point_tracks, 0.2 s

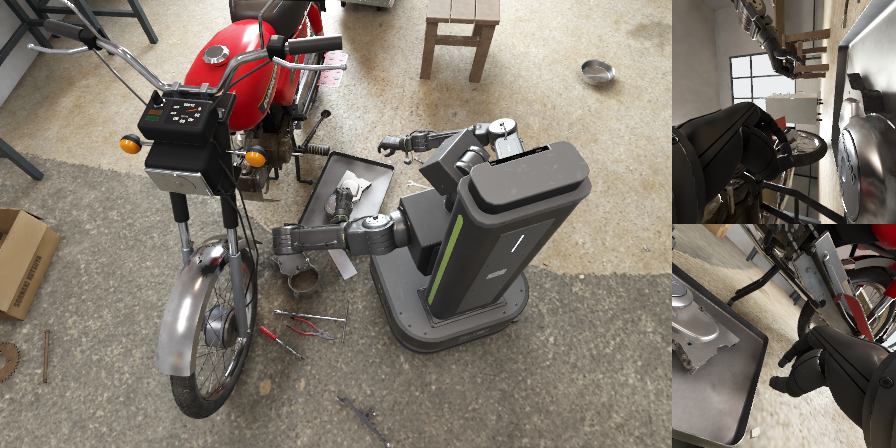R 195 -293 1756, -23 31 92, -86 -51 -4, 7, tips 13 25 105, 13 53 105, 5 37 63, -8 34 56, -18 33 50. L 15 -126 1697, -38 -50 78, -58 78 23, 0, tips 15 -33 90, 16 -46 91, 6 -37 57, -8 -34 51, -18 -34 46. Base. Camera 1551, -7 -47 -88
0: (392.4, 137.9, 1.645)
1: (385.0, 154.0, 1.756)
2: (379.3, 150.6, 1.755)
3: (0.013, 0.025, 0.105)
4: (0.013, 0.053, 0.105)
5: (0.005, 0.037, 0.063)
6: (-0.008, 0.034, 0.056)
7: (-0.018, 0.033, 0.050)
10: (351.0, 205.6, 1.603)
11: (337.4, 193.5, 1.699)
12: (340.3, 189.5, 1.695)
13: (0.015, -0.033, 0.090)
14: (0.016, -0.046, 0.091)
15: (0.006, -0.037, 0.057)
16: (-0.008, -0.034, 0.051)
17: (-0.018, -0.034, 0.046)
base: (0.000, 0.000, 0.000)

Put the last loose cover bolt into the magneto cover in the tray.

0: (392.0, 137.8, 1.641)
1: (384.6, 154.2, 1.752)
2: (378.9, 150.8, 1.751)
4: (0.013, 0.054, 0.105)
5: (0.005, 0.036, 0.063)
10: (352.1, 208.2, 1.606)
11: (341.2, 191.9, 1.696)
12: (344.9, 188.6, 1.691)
13: (0.015, -0.035, 0.089)
14: (0.016, -0.044, 0.090)
